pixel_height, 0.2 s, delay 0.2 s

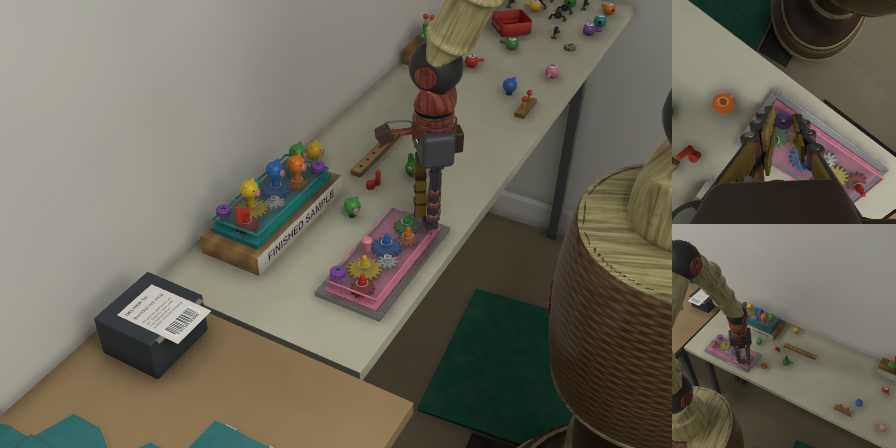R 140 876 1131, 1 100 0, 13 0 -99, 23. Base. Camera 931, -1 62 78, 100 2 0

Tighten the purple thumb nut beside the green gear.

R429212055501535500515 B500500500
